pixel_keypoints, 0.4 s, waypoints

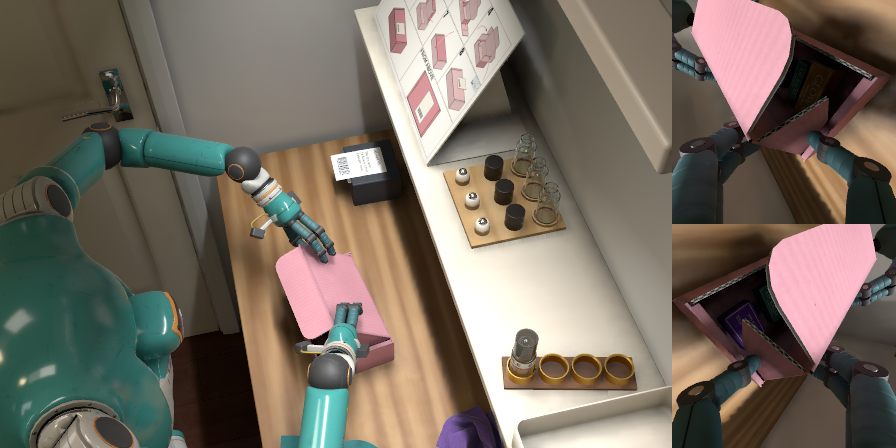R 32 198 1711, 18 -21 96, -5 -98 -20, 50, tips 0 -35 146, 12 33 146, -12 33 147. L -34 60 1826, 64 75 17, -38 11 92, 50, tips 0 34 145, 12 -33 147, -12 -32 147. Base. Camera 1595, -6 -62 -79

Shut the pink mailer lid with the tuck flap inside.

R507696506518684505513636505t500500500i500499501m500500500 L444481508477550504487548506t500500500i500502500m500500500 B500500500
